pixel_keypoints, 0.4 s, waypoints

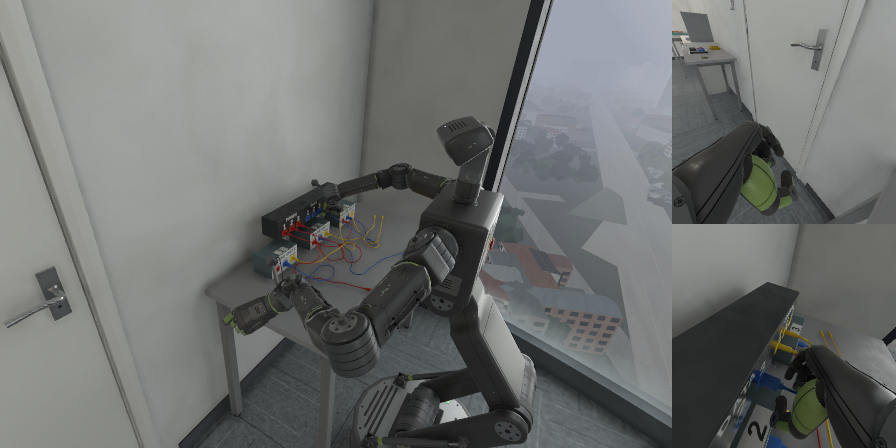R -50 -43 1658, -39 70 60, 51 -38 77, 14, tips 17 27 106, 17 67 108, 7 43 73, -10 40 64, -22 40 58. L -270 265 976, -44 43 78, 77 -26 58, 12, tips 17 -28 106, 18 -66 108, 7 -44 74, -10 -41 66, -21 -39 60. Base. Camera 1609, 5 -89 -46

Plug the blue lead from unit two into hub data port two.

R498457499488486502491484495t500502499i500498499m500500501r500500502l501500502 L415623500410634503398643498t500500500m500500500r500500500l500500500 B500500500
